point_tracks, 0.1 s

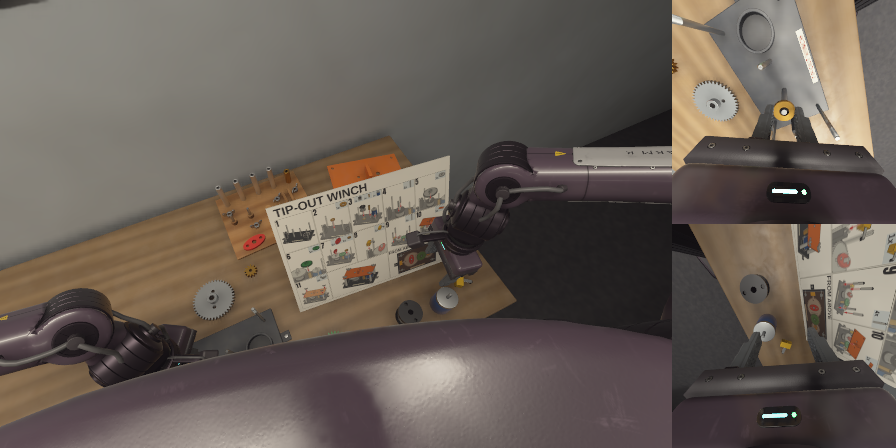R 220 89 637, 0 50 87, -23 -84 49, 66. L -282 279 582, 0 49 87, -9 87 -49, 29. Base. Head -10 60. Camera 1614, 0 -50 -87
0: (457.1, 239.0, 0.533)
1: (445.4, 283.2, 0.616)
2: (429.5, 246.5, 0.658)
10: (159.8, 359.1, 0.477)
11: (187.0, 378.8, 0.570)
12: (195.1, 351.5, 0.594)
base: (0.000, 0.000, 0.000)
head: (-0.174, 1.047)

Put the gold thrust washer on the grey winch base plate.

0: (457.3, 239.0, 0.533)
1: (445.4, 283.1, 0.616)
2: (429.6, 246.5, 0.658)
10: (168.4, 360.8, 0.500)
11: (195.7, 371.5, 0.600)
12: (198.9, 360.7, 0.610)
